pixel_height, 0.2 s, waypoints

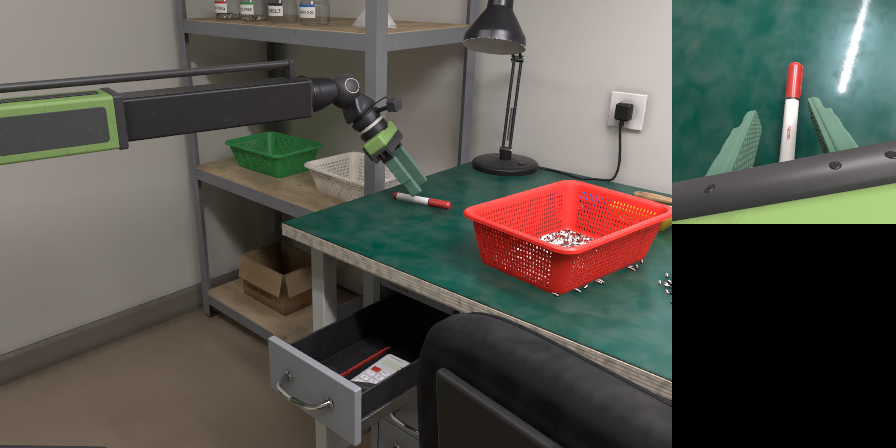R 175 431 1352, 62 78 -13, -30 8 -95, 53. Camera 730, 0 36 93, 100 1 0

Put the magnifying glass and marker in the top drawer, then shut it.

R416188288503499509491
